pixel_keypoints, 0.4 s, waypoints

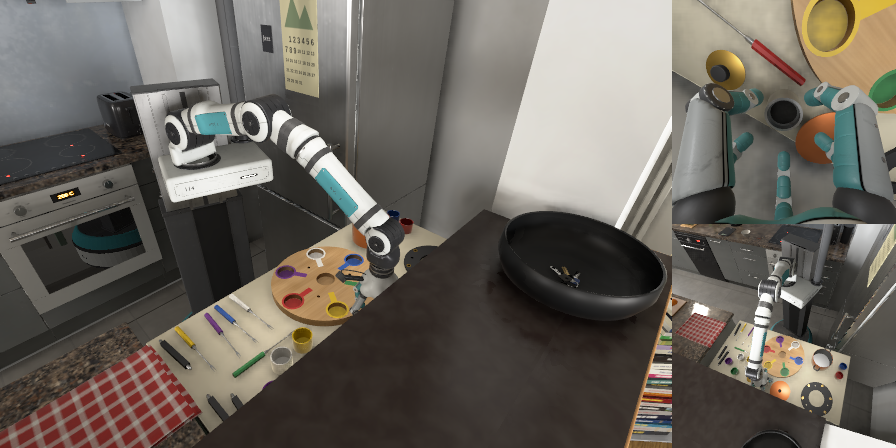R 108 237 963, -1 83 55, 88 -26 40, 85, tips 0 -51 146, 48 -15 146, 29 41 146, -29 40 146, -48 -15 146. Base. Camera 809, 0 -83 -55

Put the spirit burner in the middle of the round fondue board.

R543584502522646501558623503t500500500i501500500m500501500r500501500l499500500
